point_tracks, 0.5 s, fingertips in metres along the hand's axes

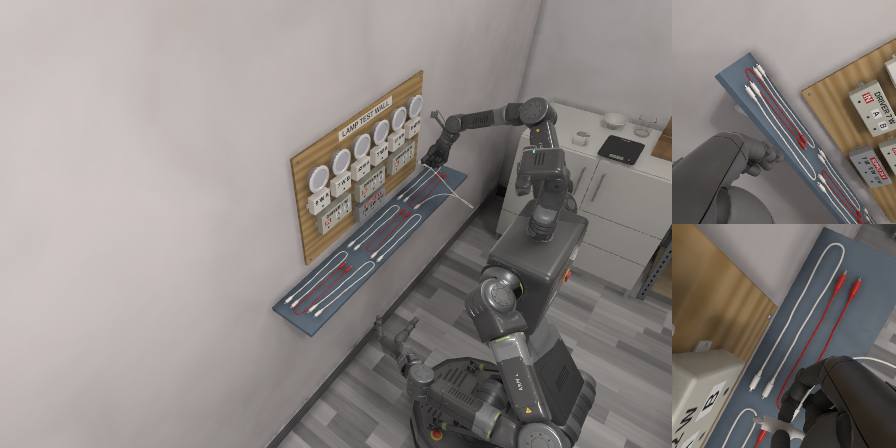R 348 -234 1836, -70 70 11, 33 18 93, 1, tips 19 34 106, 21 55 107, 7 46 62, -10 43 55, -22 42 50. L 182 288 1356, 31 -61 73, 89 -8 -45, 96, tips 15 12 123, 21 -106 124, 4 -106 125, -13 -107 122, -28 -104 102. Base. Camera 2149, -5 -73 -68
0: (442.2, 143.9, 1.823)
1: (420.3, 164.5, 1.826)
2: (421.1, 166.1, 1.846)
3 thumb: (0.019, 0.034, 0.106)
4 index: (0.021, 0.055, 0.107)
5 middle: (0.007, 0.046, 0.062)
6 ring: (-0.010, 0.043, 0.055)
7 little: (-0.022, 0.042, 0.050)
10: (386.4, 352.0, 1.268)
11: (414.4, 319.5, 1.329)
12: (377.6, 319.0, 1.382)
13 thumb: (0.015, 0.012, 0.123)
14 index: (0.021, -0.106, 0.124)
15 middle: (0.004, -0.106, 0.125)
16 ring: (-0.013, -0.107, 0.122)
17 little: (-0.028, -0.104, 0.102)
base: (0.000, 0.000, 0.000)

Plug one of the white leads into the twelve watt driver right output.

0: (439.7, 142.6, 1.826)
1: (416.3, 161.7, 1.832)
2: (417.5, 163.7, 1.850)
3 thumb: (0.019, 0.041, 0.103)
4 index: (0.021, 0.046, 0.101)
6 ring: (-0.011, 0.043, 0.055)
10: (386.2, 352.1, 1.269)
11: (414.2, 319.5, 1.330)
12: (377.5, 319.0, 1.382)
